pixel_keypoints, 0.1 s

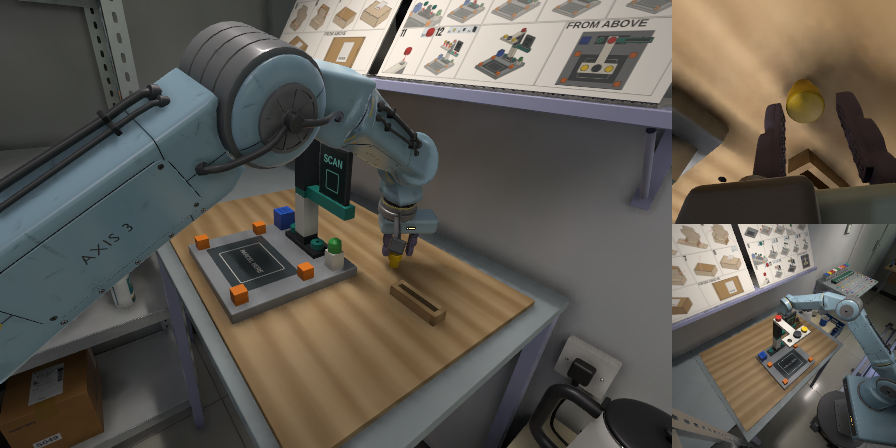R 106 51 668, -6 80 59, 99 0 11, 37. Camera 392, 5 -89 -44

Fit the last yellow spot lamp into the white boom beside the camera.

R562465508
